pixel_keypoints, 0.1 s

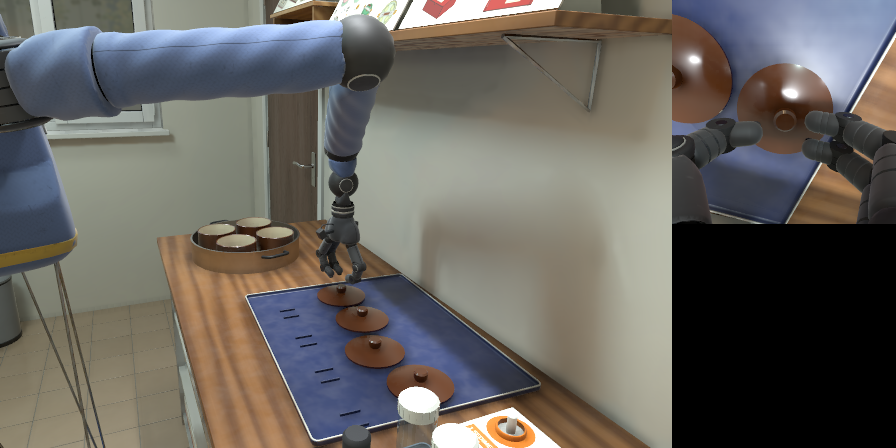R 15 146 1350, -2 96 29, -62 -24 75, 39, tips 0 -32 159, 15 29 160, -15 29 160. Base. Camera 599, 2 -96 -29

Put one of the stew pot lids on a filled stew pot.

R505532506510598509499589504t500500500i500500500m500499500 B500500500
